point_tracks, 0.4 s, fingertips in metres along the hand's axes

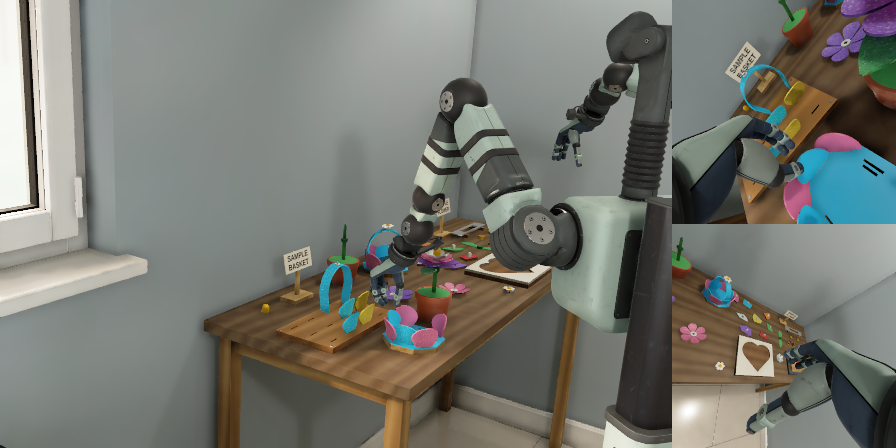R 579 -161 1826, -5 97 24, -28 -25 93, 81, tips 13 -10 103, 18 89 104, 3 90 105, -11 90 102. L 122 175 1655, 10 98 20, 79 4 -61, 19, tips 13 -23 104, 19 -54 105, 6 -55 105, -8 -34 52. Base. Camera 653, 5 -97 -24
0: (572.2, 110.6, 1.796)
1: (578.0, 162.1, 1.779)
2: (554.8, 155.5, 1.872)
3 thumb: (0.013, -0.010, 0.103)
4 index: (0.018, 0.089, 0.104)
5 middle: (0.003, 0.090, 0.105)
6 ring: (-0.011, 0.090, 0.102)
10: (384.3, 248.9, 1.631)
11: (395.9, 301.0, 1.643)
12: (381.6, 299.1, 1.667)
13 thumb: (0.013, -0.023, 0.104)
14 index: (0.019, -0.054, 0.105)
15 middle: (0.006, -0.055, 0.105)
16 ring: (-0.008, -0.034, 0.052)
base: (0.000, 0.000, 0.000)

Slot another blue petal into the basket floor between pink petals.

10: (381.0, 243.2, 1.635)
11: (385.9, 297.3, 1.629)
12: (379.4, 294.2, 1.666)
13 thumb: (0.013, -0.024, 0.104)
14 index: (0.019, -0.055, 0.105)
15 middle: (0.005, -0.056, 0.105)
16 ring: (-0.008, -0.034, 0.055)
